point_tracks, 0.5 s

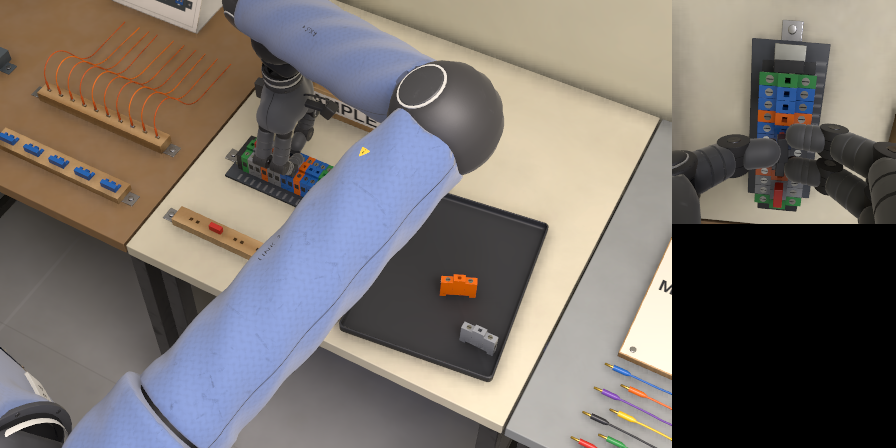R -69 -111 1691, 5 58 82, -47 73 -49, 3, tips 0 -15 158, 15 11 160, -15 11 160. Base. Camera 2181, -2 -60 -80
0: (285.6, 104.3, 1.593)
1: (295.5, 149.0, 1.697)
2: (288.3, 159.1, 1.686)
3: (0.000, -0.015, 0.158)
4: (0.015, 0.011, 0.160)
5: (-0.015, 0.011, 0.160)
base: (0.000, 0.000, 0.000)

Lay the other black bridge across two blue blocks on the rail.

0: (286.2, 105.6, 1.597)
1: (295.2, 151.7, 1.699)
2: (288.6, 160.1, 1.689)
3: (0.000, -0.010, 0.156)
4: (0.015, 0.006, 0.158)
5: (-0.015, 0.007, 0.158)
